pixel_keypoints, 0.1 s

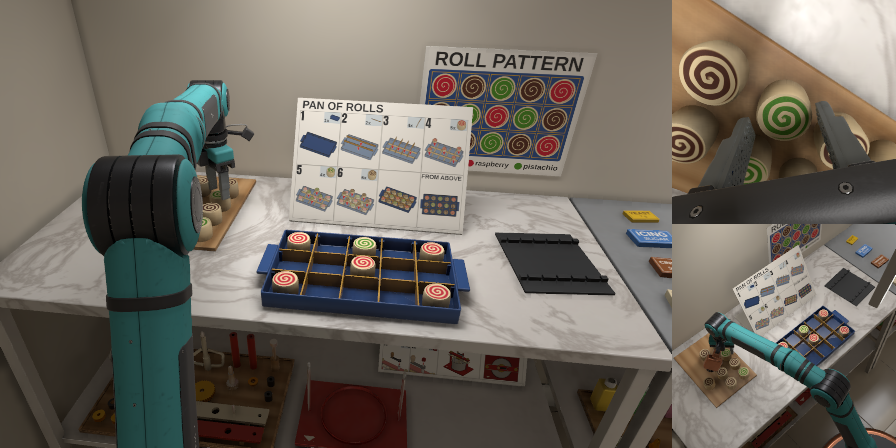R -289 -85 1158, -2 85 52, 62 42 -66, 55. Base. Camera 599, 2 -85 -52

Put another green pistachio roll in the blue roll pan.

R378392510377450509391468510 B500500500
